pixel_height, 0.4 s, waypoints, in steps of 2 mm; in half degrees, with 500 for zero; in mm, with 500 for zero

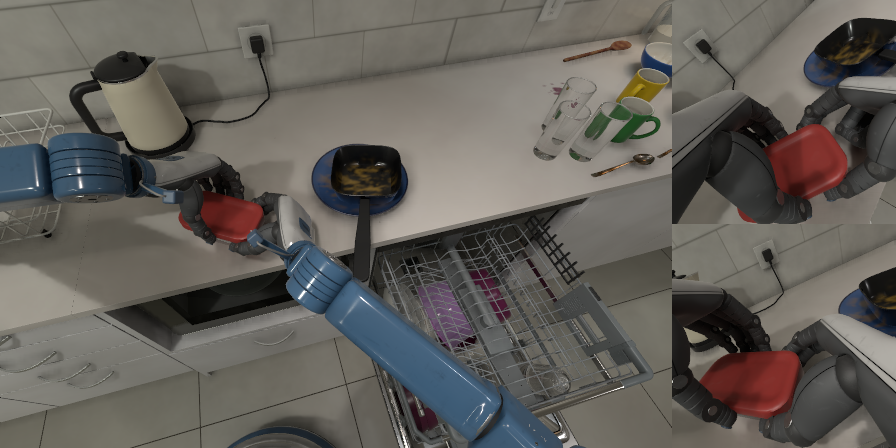R -194 601 399, -79 57 24, 29 1 96, 70, tips 22 16 177, 34 108 178, 9 107 177, -14 57 85, -30 57 76. L -239 566 412, 16 99 -5, -29 0 -96, 91, tips 21 -6 177, 30 -118 178, 6 -118 178, -17 -118 172, -39 -117 155. Camera 1533, 0 83 56, 100 0 0

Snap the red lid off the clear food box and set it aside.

R247227465500500500485t503551488i498475495m499475492r499501496l500501497 L220206492500500500485t501451493i499526497m500514497r500506500l500502500
